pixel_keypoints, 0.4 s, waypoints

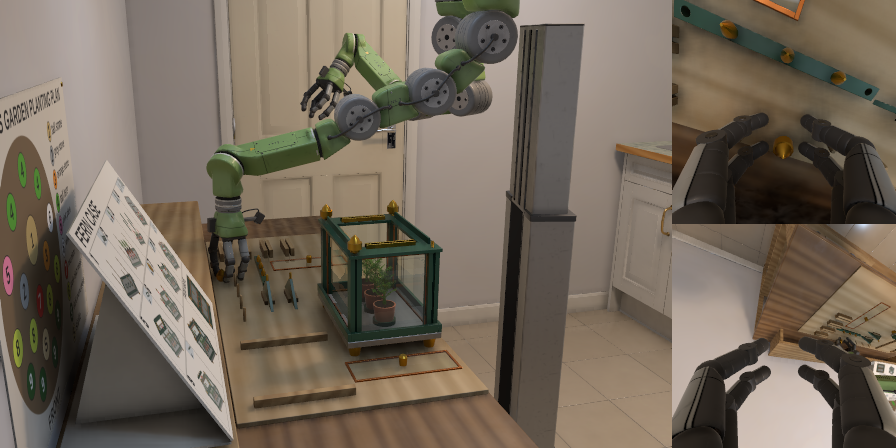R -70 -350 2051, -50 85 -17, 62 21 -75, 32, tips 18 -24 146, 18 25 147, -18 24 147, -18 -24 147. L -249 113 1537, -3 97 25, 54 23 -81, 35, tips 18 25 146, 18 -25 147, -18 -26 146, -18 26 146. Base. Camera 550, -1 -96 -27

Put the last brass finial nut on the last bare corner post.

R496284500471330502483332498i500500500m500500500r500499500 L392496500397575502389566498t500498500i500503500m500502500r500497500 B500500500
